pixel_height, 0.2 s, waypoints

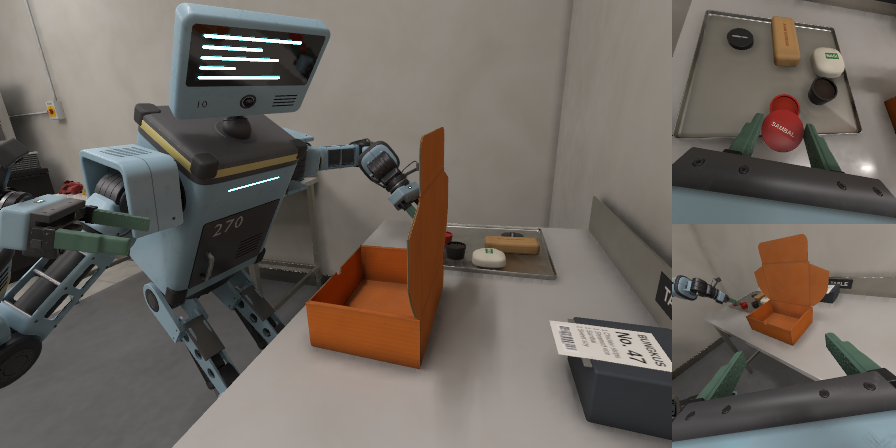R -295 134 457, 90 34 27, 30 -4 -95, 110. L 240 308 951, 55 73 -40, -59 0 -81, 56. Base. Camera 376, -2 30 95, 100 8 0

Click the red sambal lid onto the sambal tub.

R130233242 L439223063500500500497 B500499500
